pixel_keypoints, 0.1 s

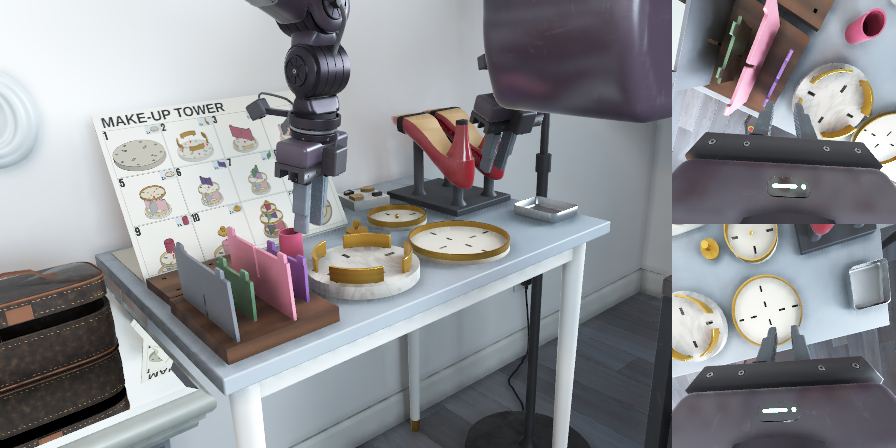R 266 -103 1005, -9 80 59, 90 -19 40, 20. L -38 -6 839, -7 92 40, 50 -31 81, 28. Base. Camera 389, -6 -95 -32

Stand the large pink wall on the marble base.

R674309500646410500665405500 L448360467454475478427488487 B500500500
